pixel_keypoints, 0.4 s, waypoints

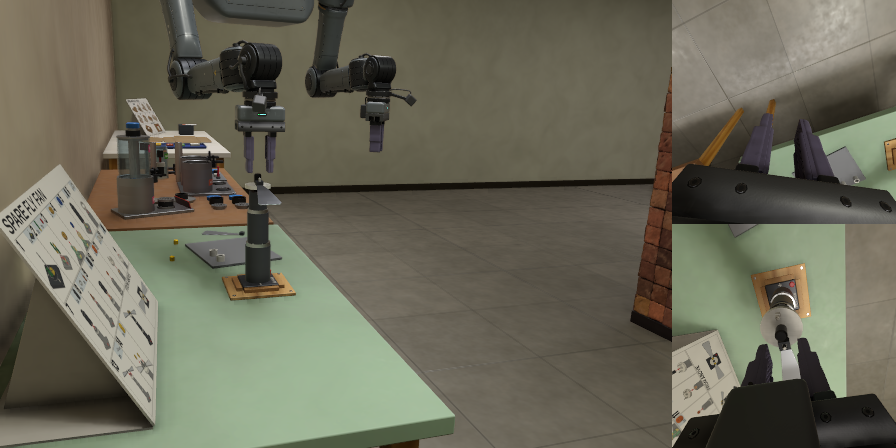R -158 -119 1214, -4 97 25, 95 -3 29, 31. L 111 -213 1626, -3 97 23, -25 22 -94, 27. Base. Camera 438, 3 -97 -23

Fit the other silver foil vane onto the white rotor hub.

R420318553408401553431401552 L541318501537385500540383500 B500500500
